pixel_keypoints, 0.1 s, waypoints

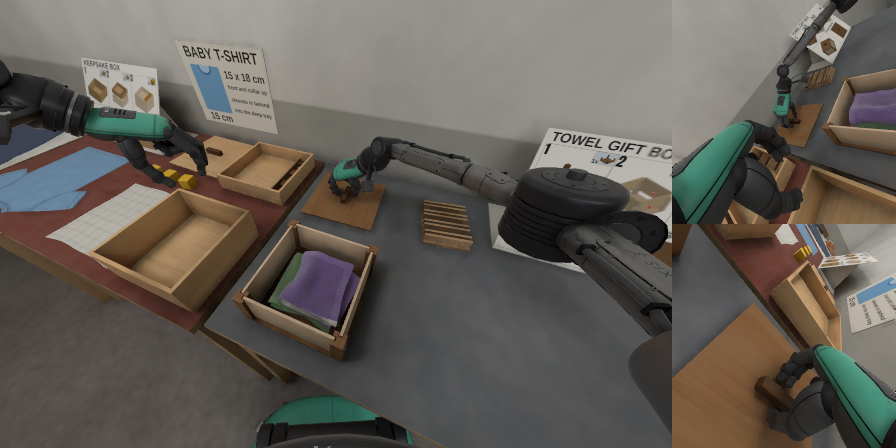R 31 -99 710, 7 47 88, -94 -27 22, 35, tips 15 22 124, 24 71 125, 6 72 125, -10 40 66, -21 39 60. L -287 -94 424, 18 59 79, -87 47 -15, 44, tips 15 -17 124, 23 -76 125, 7 -76 126, -10 -40 66, -21 -39 59. Base. Head -3 40. Camera 488, 1 -67 -74

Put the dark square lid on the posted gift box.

R507414502516455503502450500t500505500i500497500m500496500r500500500l500499499 L291332501333435501364415499t500500500i501499500m500499500r500500499l500500499 B500500500
